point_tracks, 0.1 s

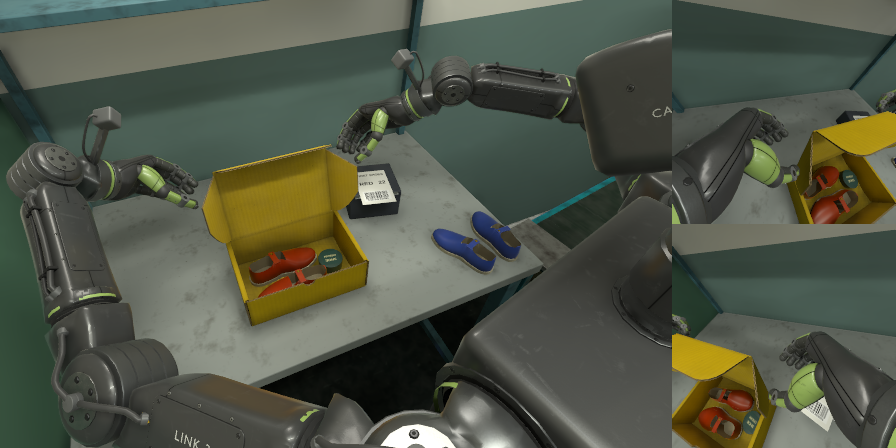R 31 -147 785, -56 80 20, -47 -51 72, 48, tips 15 16 124, 21 78 126, 4 78 125, -13 79 121, -28 81 109. L -258 -54 696, 71 40 58, 32 56 -77, 47, tips 15 -16 124, 21 -78 125, 5 -78 125, -13 -79 121, -28 -81 109. Base. Camera 657, 1 -71 -71
0: (385.7, 97.0, 0.760)
1: (359.3, 155.9, 0.760)
2: (342.3, 143.1, 0.809)
3: (0.015, 0.016, 0.124)
4: (0.021, 0.078, 0.126)
5: (0.004, 0.078, 0.125)
6: (-0.013, 0.079, 0.121)
7: (-0.028, 0.081, 0.109)
10: (119.3, 158.6, 0.626)
11: (189.5, 202.1, 0.670)
12: (188.3, 183.2, 0.722)
13: (0.015, -0.016, 0.124)
14: (0.021, -0.078, 0.125)
15: (0.005, -0.078, 0.125)
16: (-0.013, -0.079, 0.121)
17: (-0.028, -0.081, 0.109)
base: (0.000, 0.000, 0.000)

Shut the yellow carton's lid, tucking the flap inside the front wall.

0: (384.1, 98.4, 0.759)
1: (356.7, 156.8, 0.758)
2: (339.8, 143.8, 0.807)
4: (0.021, 0.079, 0.126)
10: (119.1, 158.7, 0.626)
11: (189.4, 202.3, 0.670)
12: (188.2, 183.2, 0.722)
13: (0.015, -0.015, 0.124)
15: (0.004, -0.078, 0.125)
16: (-0.013, -0.080, 0.121)
